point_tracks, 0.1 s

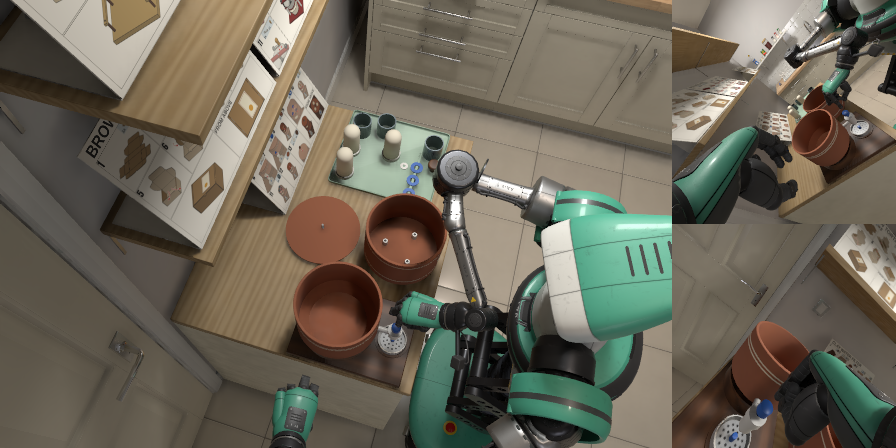R 150 236 1395, -32 31 89, -90 -40 -18, 0, tips 21 44 80, 18 45 124, 6 44 74, -10 40 66, -23 38 60. L -65 345 1130, -10 15 98, -25 95 -17, 24, tips 15 -27 124, 24 -66 126, 7 -66 125, -10 -41 66, -22 -39 60. Base. Camera 1556, 0 -43 -90
0: (420.6, 313.1, 1.288)
1: (401.7, 323.5, 1.397)
2: (394.3, 320.4, 1.394)
3: (0.021, 0.044, 0.080)
4: (0.018, 0.045, 0.124)
5: (0.006, 0.044, 0.074)
6: (-0.010, 0.040, 0.066)
7: (-0.023, 0.038, 0.060)
10: (304.3, 412.3, 1.012)
11: (298.3, 413.2, 1.126)
12: (304.2, 390.4, 1.134)
13: (0.015, -0.027, 0.124)
14: (0.024, -0.066, 0.126)
15: (0.007, -0.066, 0.125)
16: (-0.010, -0.041, 0.066)
17: (-0.022, -0.039, 0.060)
base: (0.000, 0.000, 0.000)

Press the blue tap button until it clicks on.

0: (420.6, 313.2, 1.288)
1: (401.6, 323.6, 1.397)
2: (394.3, 320.5, 1.394)
3: (0.021, 0.045, 0.080)
4: (0.017, 0.047, 0.124)
10: (303.8, 406.9, 1.021)
11: (298.6, 406.8, 1.136)
12: (303.4, 388.0, 1.142)
13: (0.015, -0.032, 0.124)
14: (0.024, -0.060, 0.126)
15: (0.007, -0.061, 0.125)
17: (-0.021, -0.039, 0.060)
